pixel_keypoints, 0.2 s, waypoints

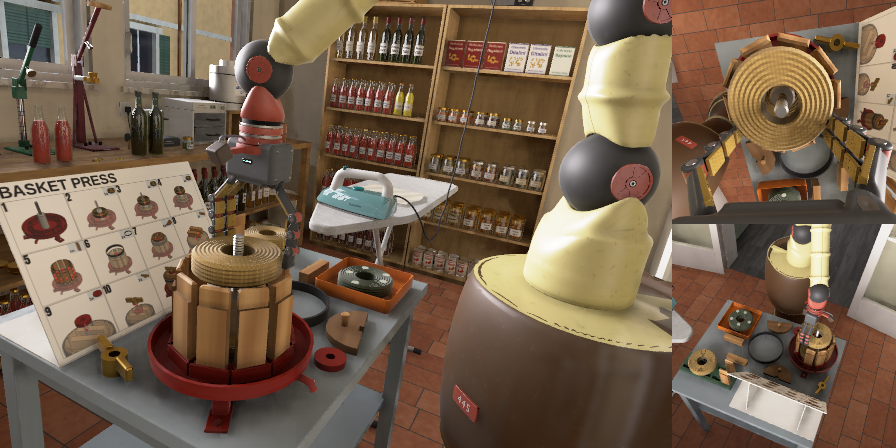R -131 47 704, -11 95 29, -85 -24 47, 121. Base. Camera 460, 11 -95 -29

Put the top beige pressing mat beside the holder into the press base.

R421450507449576511387541503 B500500500
